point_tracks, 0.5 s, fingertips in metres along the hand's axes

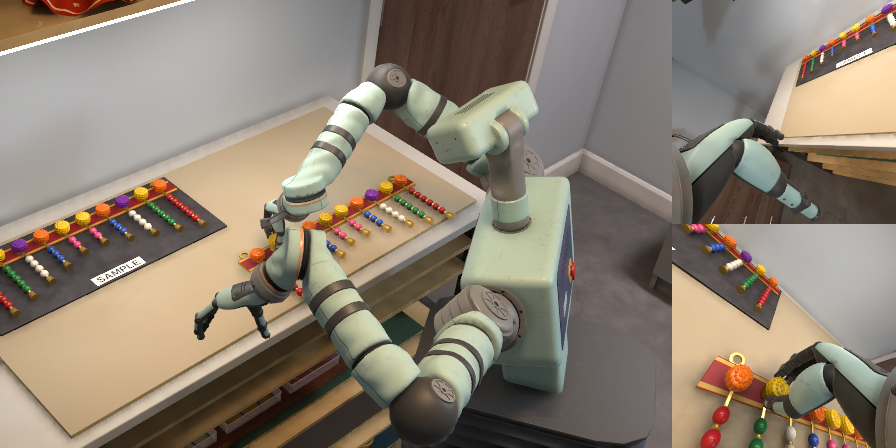R -122 29 1878, -9 79 61, -41 -58 70, 22, tips 14 20 105, 18 54 106, 3 56 105. L -161 169 1472, -9 79 61, 100 6 6, 81, tips 13 10 103, 18 -89 104, 3 -90 105. Base. Camera 1227, 9 -79 -61
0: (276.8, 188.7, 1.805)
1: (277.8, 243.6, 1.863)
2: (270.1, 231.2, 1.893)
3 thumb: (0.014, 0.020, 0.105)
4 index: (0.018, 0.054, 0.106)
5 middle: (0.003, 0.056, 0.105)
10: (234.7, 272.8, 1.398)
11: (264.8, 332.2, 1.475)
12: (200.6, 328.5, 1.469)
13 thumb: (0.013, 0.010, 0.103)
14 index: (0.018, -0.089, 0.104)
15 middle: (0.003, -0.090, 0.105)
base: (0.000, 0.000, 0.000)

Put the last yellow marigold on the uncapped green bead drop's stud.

0: (276.6, 191.0, 1.810)
1: (276.0, 243.3, 1.874)
2: (271.1, 235.1, 1.893)
3 thumb: (0.015, 0.033, 0.102)
4 index: (0.017, 0.045, 0.103)
5 middle: (0.003, 0.053, 0.104)
